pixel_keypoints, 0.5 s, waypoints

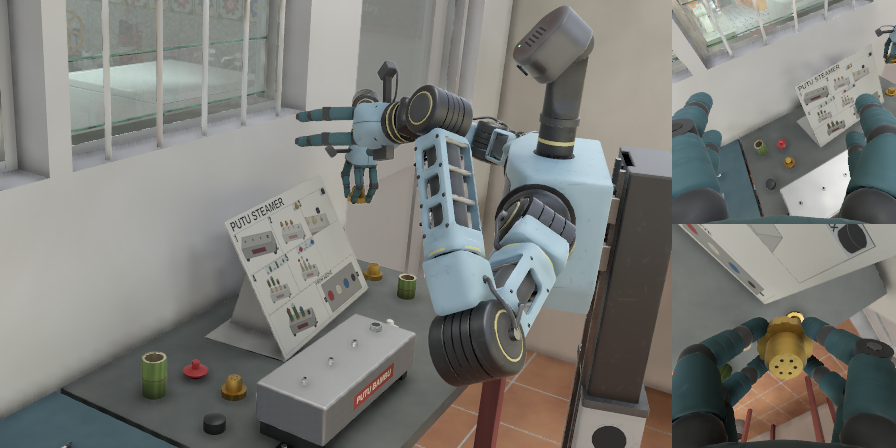R 53 -69 1974, -7 94 34, -35 -35 87, 25, tips 19 -19 129, 19 22 131, -19 22 130, -19 -20 130. L 6 -138 1256, -59 3 81, 81 6 59, 112, tips 19 66 131, 19 -66 131, -19 -66 131, -19 66 131. Base. Camera 826, 7 -94 -33

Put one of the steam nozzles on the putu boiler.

R526421419527500426516496414t499526487i501458473m501457474r501541474 L553351500536372500468356500 B500500500
